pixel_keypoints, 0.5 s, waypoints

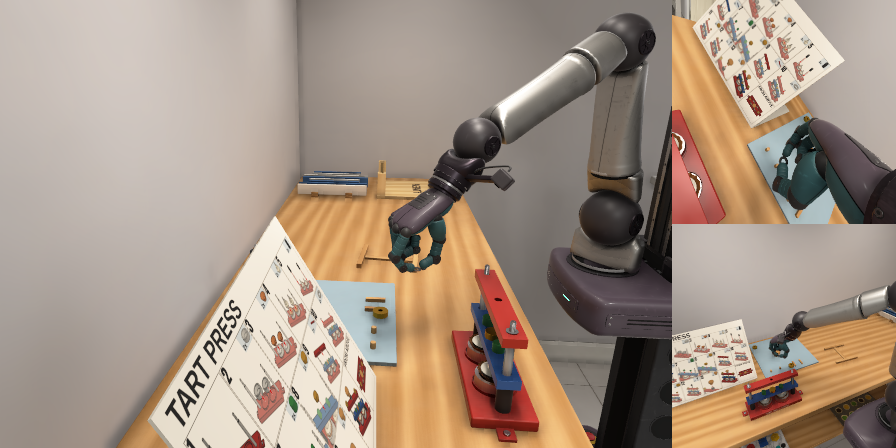R 131 79 839, -1 94 33, -91 13 -39, 4, tips 18 33 106, 18 59 108, 6 45 64, -10 43 57, -22 41 52. Base. Camera 488, 0 -95 -32

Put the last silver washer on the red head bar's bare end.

R652436484650541483640543486t500503498i500496498m500500500r500500500l500500500 B500500500
